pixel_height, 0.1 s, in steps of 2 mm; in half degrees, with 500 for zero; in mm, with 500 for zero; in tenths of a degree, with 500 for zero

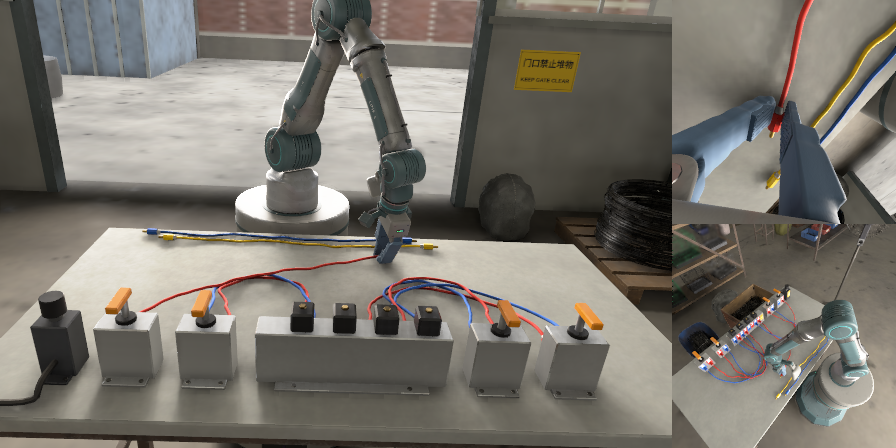R 134 555 1087, -8 96 27, -28 -28 92, 13. Base. Camera 1369, 2 40 91, 100 -4 0

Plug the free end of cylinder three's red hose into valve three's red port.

R381242422497512499494 B500500500
